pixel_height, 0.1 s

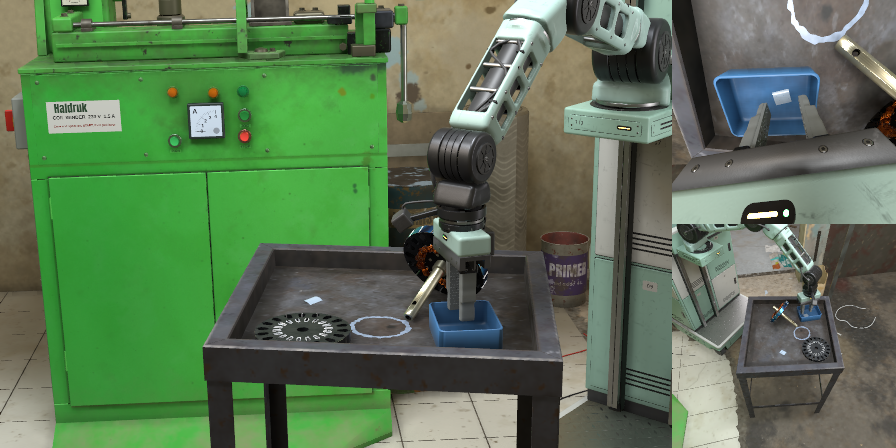R 166 563 1520, 0 100 0, -24 0 97, 39. Camera 610, -1 27 96, 100 2 0

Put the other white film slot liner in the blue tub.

R438285071500517500500
